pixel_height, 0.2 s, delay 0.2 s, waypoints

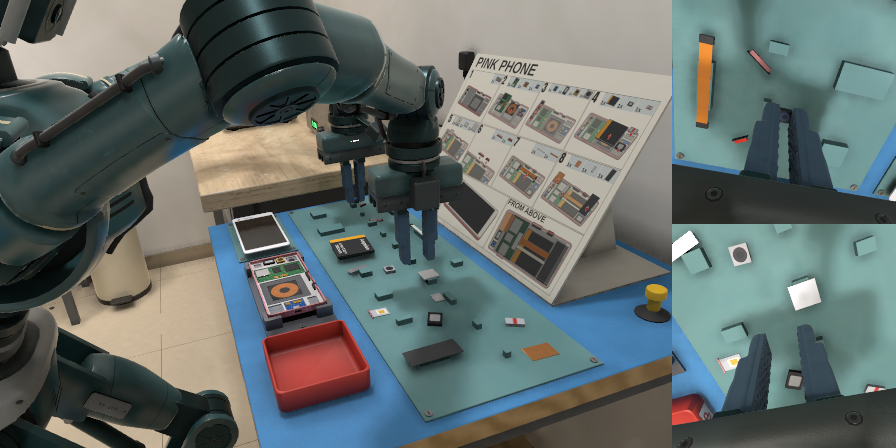R 81 317 610, 1 100 0, 98 -1 20, 22. L 7 329 874, 1 100 0, -95 1 -31, 9. Base. Camera 376, -3 40 92, 100 9 0

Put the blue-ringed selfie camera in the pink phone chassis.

R416251059 L324201063500500500498 B500500500
